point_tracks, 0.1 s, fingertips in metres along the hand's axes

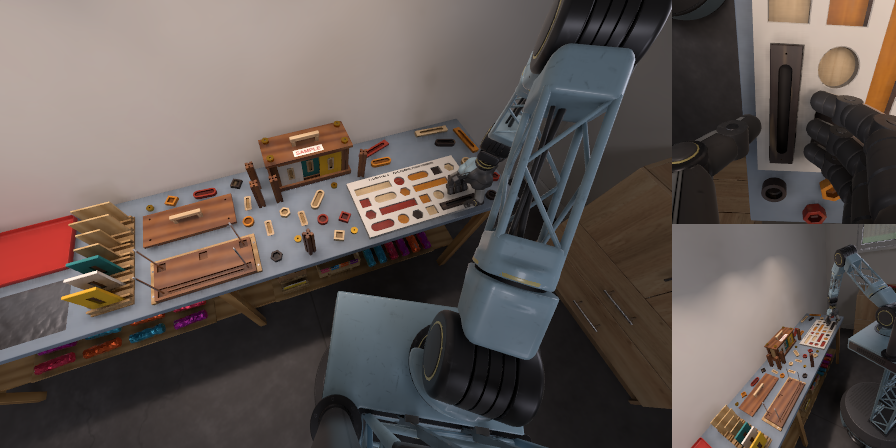R 480 -108 1070, 0 49 87, -32 -83 46, 46, tips 0 -36 176, 30 34 178, 0 34 178, -30 34 178. Base. Camera 1723, 0 -49 -87
0: (475.7, 174.1, 0.965)
1: (466.7, 201.3, 1.055)
2: (457.5, 187.7, 1.085)
3 thumb: (0.000, -0.036, 0.176)
4 index: (0.030, 0.034, 0.178)
5 middle: (0.000, 0.034, 0.178)
6 ring: (-0.030, 0.034, 0.178)
base: (0.000, 0.000, 0.000)

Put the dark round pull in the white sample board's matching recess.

0: (485.8, 170.0, 0.959)
1: (475.5, 198.8, 1.046)
2: (466.8, 183.1, 1.081)
3 thumb: (0.000, -0.040, 0.176)
4 index: (0.030, 0.038, 0.178)
5 middle: (0.000, 0.038, 0.178)
6 ring: (-0.030, 0.037, 0.178)
